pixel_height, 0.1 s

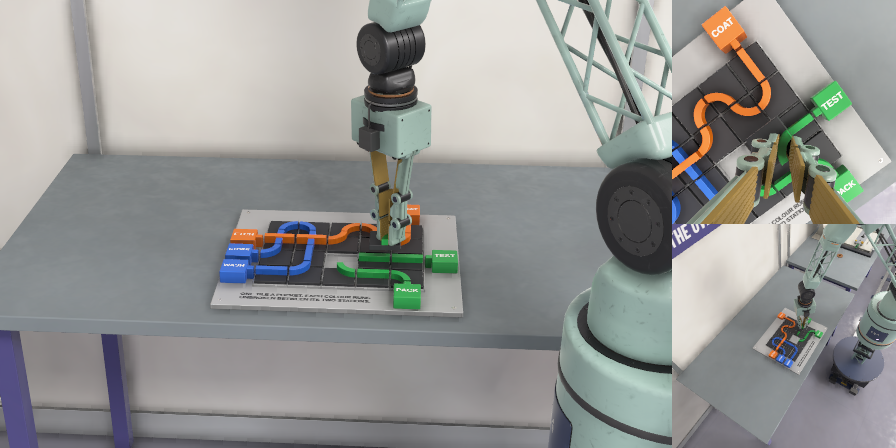R 97 838 1636, 2 100 0, 66 -1 -75, 16. Base. Camera 926, 0 45 89, 100 0 0

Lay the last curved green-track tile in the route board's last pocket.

R361230085500500502484
